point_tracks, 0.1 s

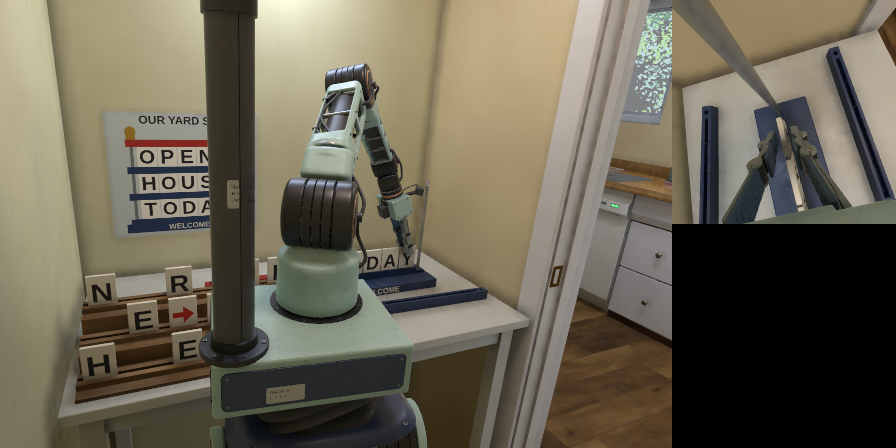R 216 72 1334, 28 86 42, 39 30 -87, 24. Base. Camera 572, 6 -95 -30
0: (396.2, 212.3, 1.283)
1: (401.1, 243.7, 1.353)
2: (408.7, 248.7, 1.315)
base: (0.000, 0.000, 0.000)

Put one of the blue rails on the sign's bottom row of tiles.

0: (396.5, 209.1, 1.280)
1: (401.5, 240.7, 1.350)
2: (409.1, 245.6, 1.312)
